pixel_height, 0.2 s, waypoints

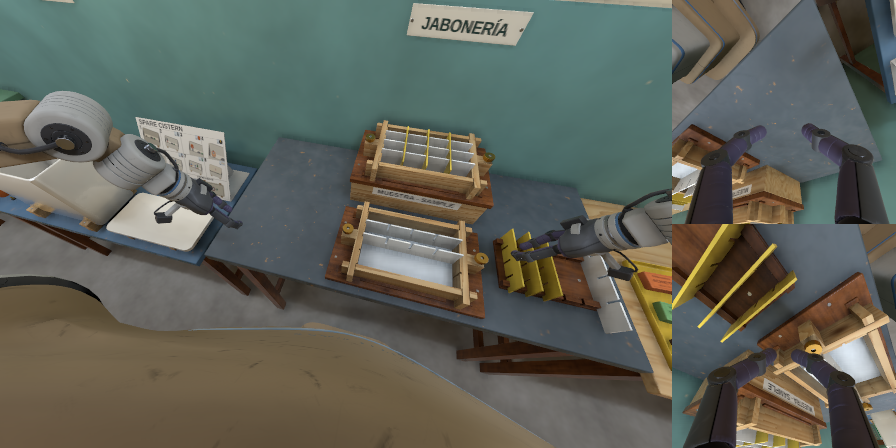R 428 464 229, -20 94 26, -83 -2 -56, 16, tips 0 -17 146, 0 16 147. L -266 470 329, 27 94 22, -64 0 77, 40, tips 0 29 146, 0 -28 147. Base. Head 15 57. Camera 601, 0 84 54, 100 0 0

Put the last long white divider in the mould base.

R543252135500518499499i500500499 L231214131500500500499t500500500i500500500 B500500500
